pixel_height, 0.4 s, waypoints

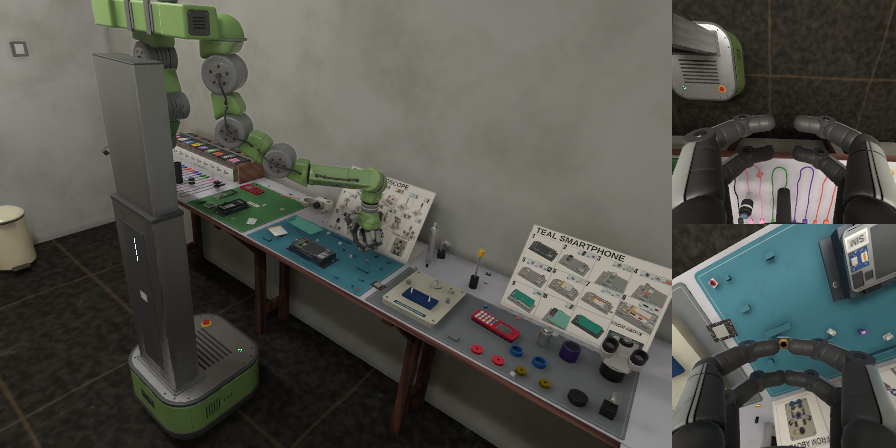R 153 722 1268, 0 100 0, -47 0 88, 7, tips 18 -11 131, 18 12 131, -18 6 129, -18 -6 129. L -892 707 1775, 0 100 0, -77 0 63, 18, tips 19 17 131, 18 -17 131, -18 -17 131, -18 17 131. Base. Camera 807, 3 45 89, 100 -7 0

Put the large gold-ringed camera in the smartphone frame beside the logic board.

R364247085500500500493t500504497i500494497m500497498r500503498 L127174100500500500501t500501501i500500500m500500500r500501500 B475609499
